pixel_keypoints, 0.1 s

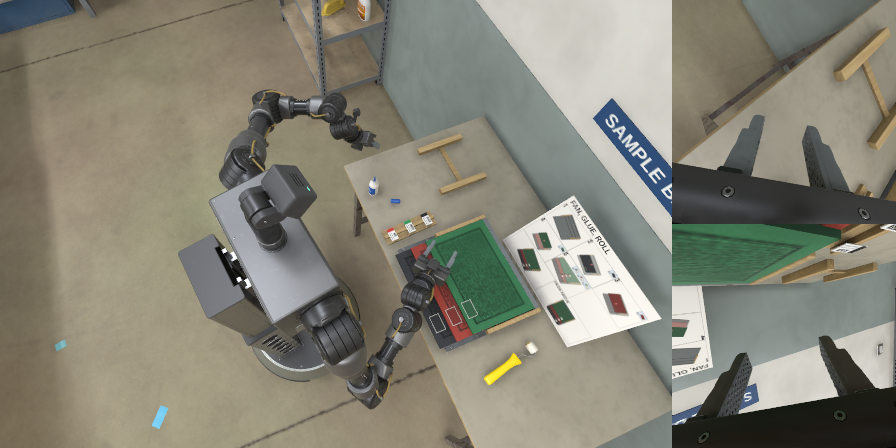R 366 88 1317, 55 -68 48, -83 -45 33, 68. L 140 -309 1514, 56 12 82, 78 26 -57, 40. Base. Camera 2161, -3 -38 -92

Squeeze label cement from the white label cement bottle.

R590559505617523496593517516 L519367500 B500500500
